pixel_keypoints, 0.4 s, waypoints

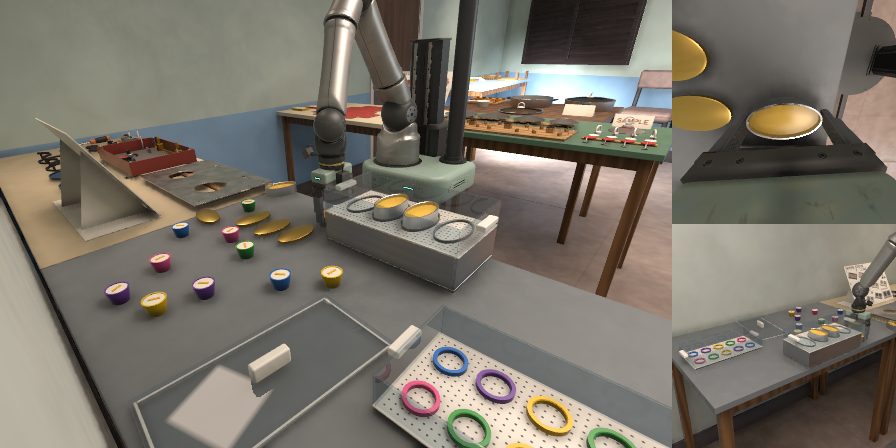R -5 -35 944, 4 90 43, 62 -36 69, 103. Base. Camera 405, -4 -90 -43

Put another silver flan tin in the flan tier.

R495407494483483497510462491
